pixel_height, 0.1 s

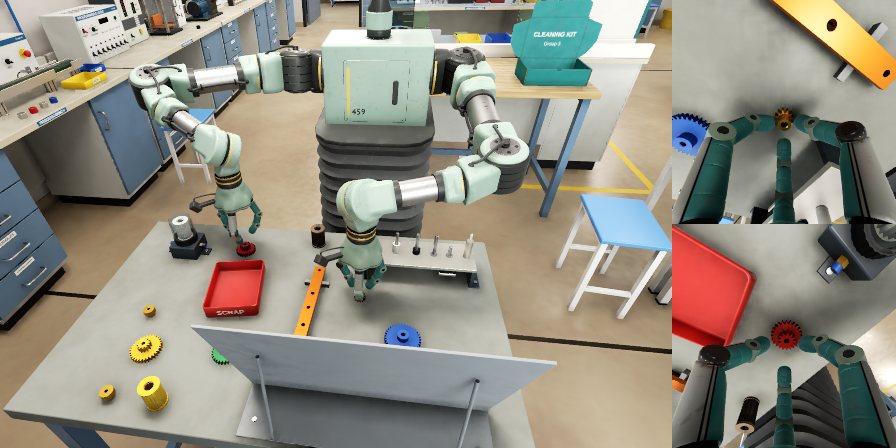R -265 619 776, 0 100 -1, -2 1 100, 38, tips 0 -27 146, 24 14 147, -24 14 147. L 36 649 605, 0 100 0, -79 0 62, 27, tips 0 22 145, 18 -11 145, -18 -10 145. Base. Camera 687, -2 61 79, 100 3 0

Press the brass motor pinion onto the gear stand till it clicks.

R240232069500500500499t500500500i500500500m500500500 L360289027500500500497i499500500m501500500 B500500500
